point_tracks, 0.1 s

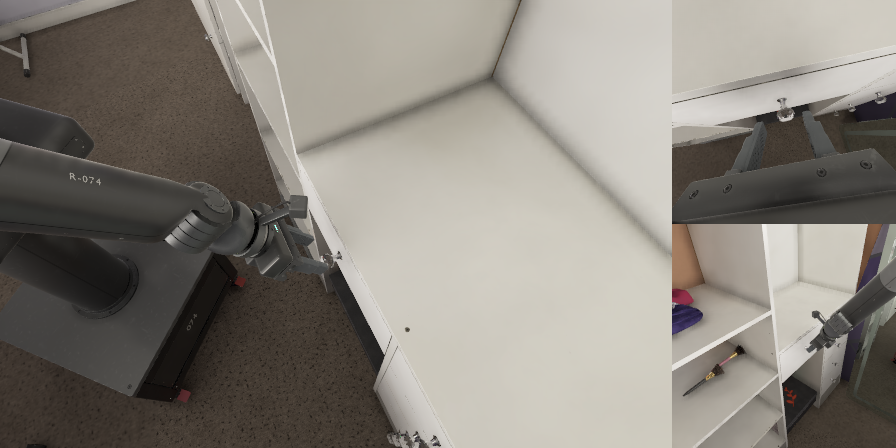R -40 50 642, 60 26 76, 40 72 -56, 52. Camera 1336, -5 -47 -88
0: (257.8, 236.0, 0.551)
1: (303.7, 236.8, 0.662)
2: (319.4, 269.2, 0.622)

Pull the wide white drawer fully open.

0: (273.7, 238.5, 0.570)
1: (316.0, 239.0, 0.681)
2: (331.8, 270.6, 0.640)
